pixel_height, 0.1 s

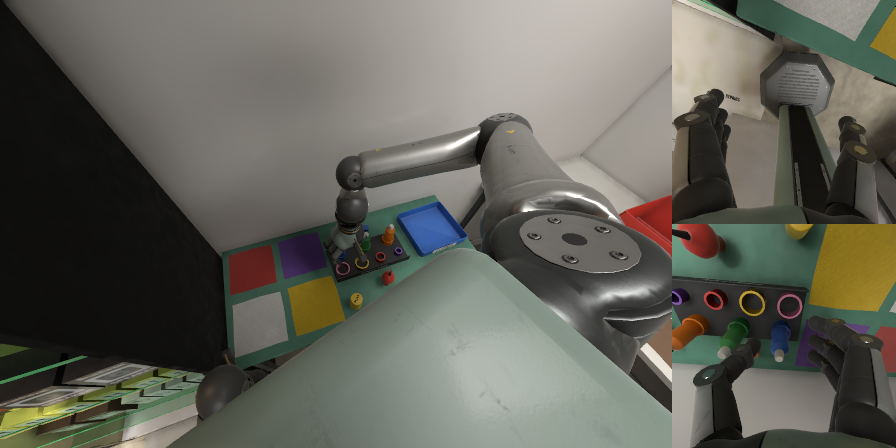R 28 663 368, -3 100 6, -88 1 -47, 55, tips 0 -37 145, 23 36 146, 0 36 147, -23 36 146. L -184 704 2, 0 100 0, 83 0 55, 126, tips 0 76 145, 23 -74 147, 0 -74 147, -23 -74 147. Base. Camera 807, 0 82 58, 100 0 0

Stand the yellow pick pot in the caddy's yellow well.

R349262141503509502501t500500500i500500500m500500500r500500500 L260392102500500500500
